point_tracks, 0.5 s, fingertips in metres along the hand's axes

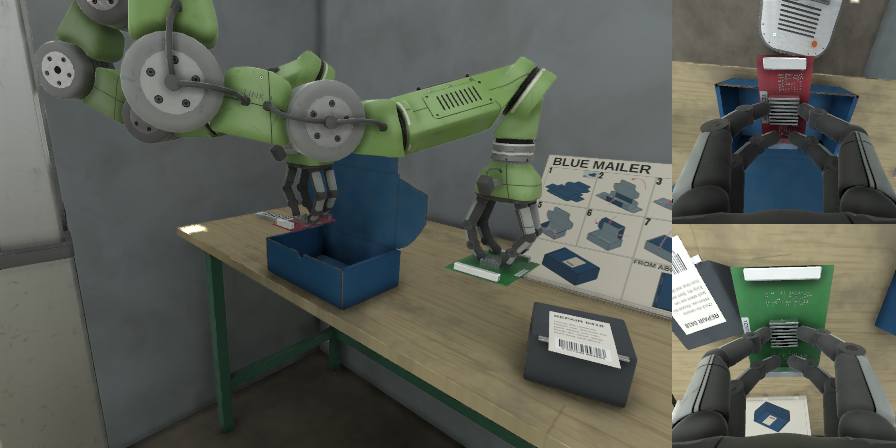R 269 47 653, -1 96 28, -71 -21 67, 26, tips 19 -21 147, 18 22 147, -18 11 144, -18 -12 144. L -51 -25 798, -1 96 28, -72 -20 67, 29, tips 18 22 147, 18 -23 147, -18 -12 144, -18 13 144. Base. Camera 1165, 1 -96 -28
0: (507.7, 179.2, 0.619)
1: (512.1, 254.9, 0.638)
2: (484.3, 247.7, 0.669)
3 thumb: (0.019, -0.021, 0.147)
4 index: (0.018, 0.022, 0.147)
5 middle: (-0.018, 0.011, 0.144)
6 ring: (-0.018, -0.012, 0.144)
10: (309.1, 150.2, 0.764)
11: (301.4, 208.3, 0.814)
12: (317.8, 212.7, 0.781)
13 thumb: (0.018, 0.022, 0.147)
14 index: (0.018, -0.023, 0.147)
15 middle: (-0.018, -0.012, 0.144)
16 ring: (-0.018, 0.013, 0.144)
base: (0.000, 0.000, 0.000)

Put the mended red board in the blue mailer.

0: (506.7, 178.5, 0.621)
1: (506.6, 252.9, 0.644)
2: (487.8, 248.1, 0.665)
3 thumb: (0.019, -0.014, 0.145)
4 index: (0.018, 0.012, 0.144)
10: (308.6, 150.0, 0.766)
11: (303.4, 208.7, 0.811)
12: (314.7, 211.7, 0.788)
13 thumb: (0.018, 0.015, 0.145)
14 index: (0.018, -0.012, 0.144)
base: (-0.032, 0.089, -0.048)
